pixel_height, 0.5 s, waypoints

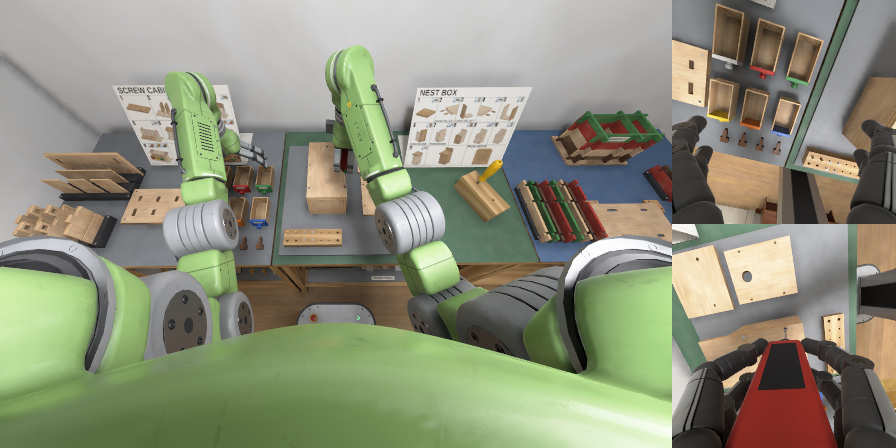R 29 522 449, 1 100 1, -16 1 -99, 34, tips 19 -24 146, 18 26 145, -18 27 146, -18 -23 145. L -311 571 459, 0 100 1, 96 0 27, 126, tips 19 89 137, 18 -89 137, -18 -89 137, -18 89 137. Base. Head 0 65. Camera 794, 0 91 42, 100 0 0

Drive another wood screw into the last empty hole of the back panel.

R345163260500501500485t499540477i500447466m500446465r500550467 L237167223500500500500t500500500i500500500m500500500r500500499 B500500500
